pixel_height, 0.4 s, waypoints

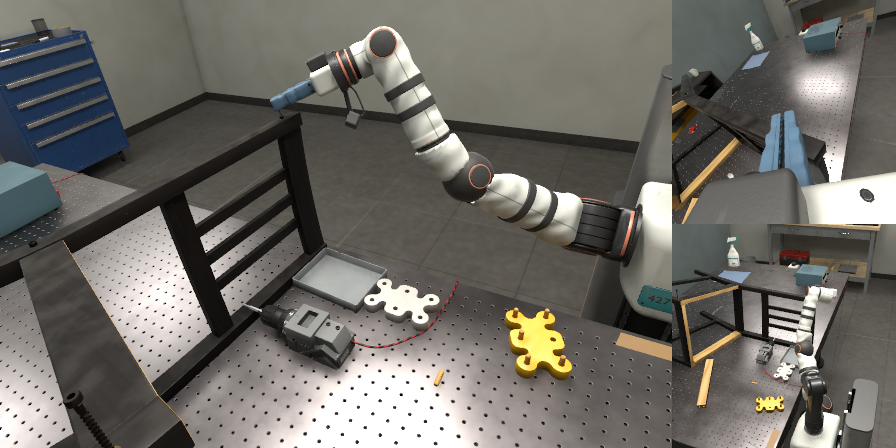R -132 268 801, -94 34 -5, -2 11 99, 3. Camera 627, -5 56 82, 100 10 0

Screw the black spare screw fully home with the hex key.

R278103356501503499497
